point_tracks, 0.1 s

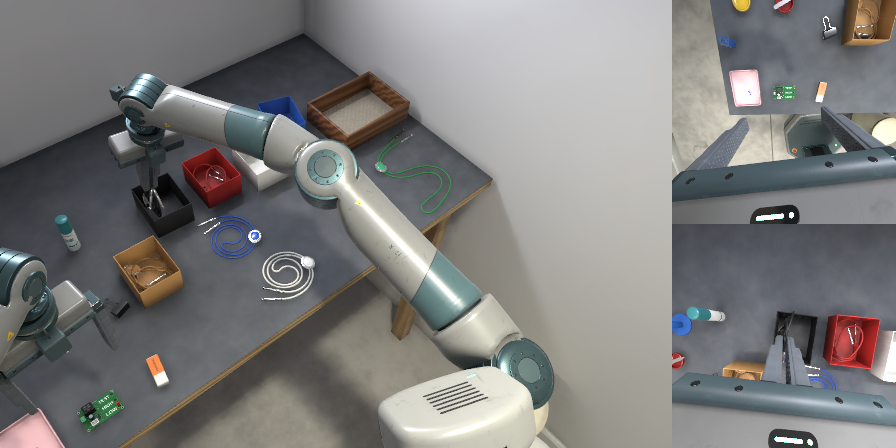R -390 -87 1217, -25 48 84, 79 -40 46, 7. L -399 223 880, -6 61 79, 66 -57 49, 128. Camera 1056, 6 -61 -79
0: (146.4, 147.1, 1.116)
1: (141.7, 183.5, 1.211)
2: (153.8, 178.8, 1.223)
10: (43.6, 334.2, 0.785)
11: (111.9, 338.4, 0.916)
12: (24.7, 406.3, 0.844)

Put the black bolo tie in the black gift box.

0: (153.7, 153.9, 1.154)
1: (148.8, 188.8, 1.249)
2: (160.5, 184.2, 1.261)
10: (43.9, 334.2, 0.785)
11: (112.1, 338.3, 0.916)
12: (24.9, 406.3, 0.844)
